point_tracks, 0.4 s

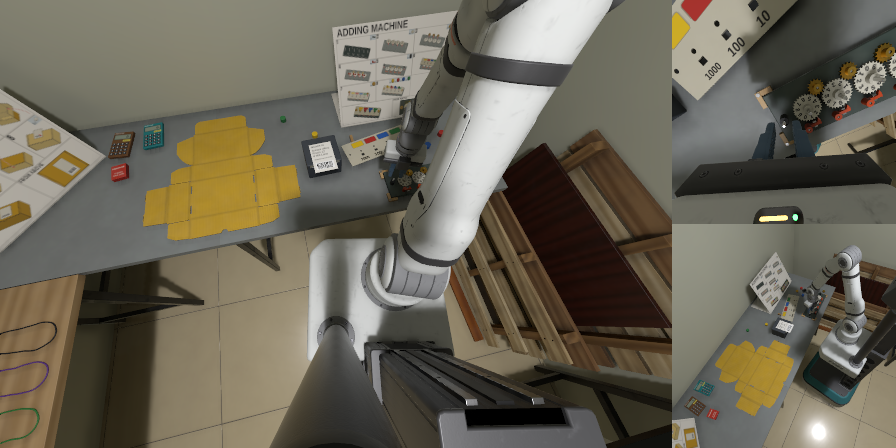R 197 -167 734, 0 37 93, 98 16 -6, 24. Base. Camera 696, 0 -36 -93
0: (405.8, 146.9, 0.623)
1: (388.4, 170.9, 0.736)
2: (401.8, 172.9, 0.733)
base: (0.000, 0.000, 0.000)

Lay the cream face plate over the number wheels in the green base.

0: (402.7, 114.9, 0.611)
1: (381.0, 139.5, 0.732)
2: (403.7, 151.3, 0.714)
base: (0.000, 0.000, -0.001)
